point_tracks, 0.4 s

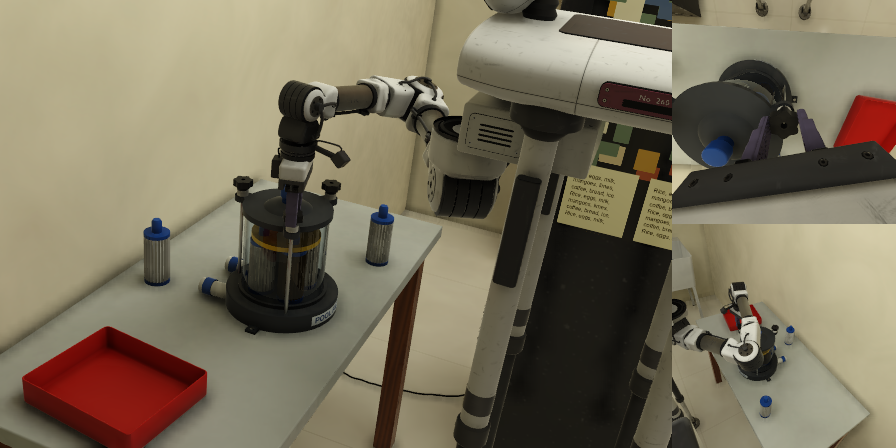R -81 -16 1449, -9 90 43, -12 42 -90, 37. Base. Camera 880, 9 -90 -43
0: (296.5, 155.3, 1.397)
1: (294.7, 208.5, 1.474)
2: (289.6, 220.8, 1.424)
base: (0.000, 0.000, 0.000)

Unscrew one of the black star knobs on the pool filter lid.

0: (296.6, 155.4, 1.397)
1: (287.4, 209.1, 1.468)
2: (296.4, 219.8, 1.431)
